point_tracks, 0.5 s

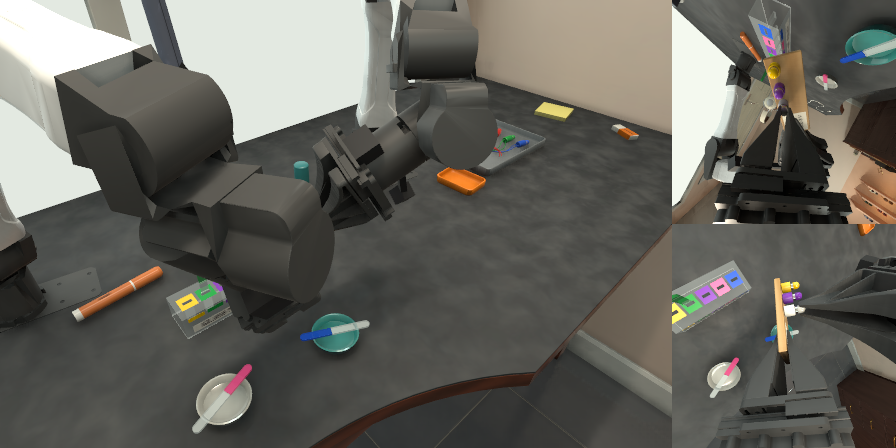R -58 30 461, 34 35 87, 83 -55 -10, 8. L -26 7 497, -82 56 11, 45 76 -47, 9. Camera 447, 0 -79 -61
0: (217.9, 209.4, 0.356)
1: (271.4, 257.3, 0.462)
2: (292.3, 243.3, 0.460)
10: (398.5, 170.5, 0.484)
11: (318.4, 238.1, 0.490)
12: (307.9, 219.4, 0.504)

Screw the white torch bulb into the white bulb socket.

0: (217.7, 209.5, 0.356)
1: (274.2, 255.6, 0.462)
2: (289.1, 245.5, 0.460)
10: (398.8, 171.5, 0.483)
11: (312.1, 231.0, 0.484)
12: (314.7, 229.0, 0.508)
